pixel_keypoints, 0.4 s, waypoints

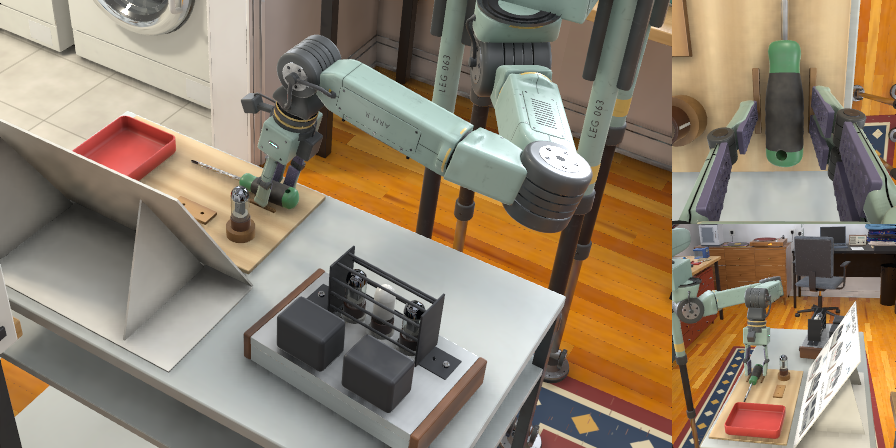R -97 -59 1601, -25 64 72, 53 -53 66, 46. Base. Camera 1037, 4 -76 -65

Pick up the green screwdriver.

R453360500430451505444432494 B500500500
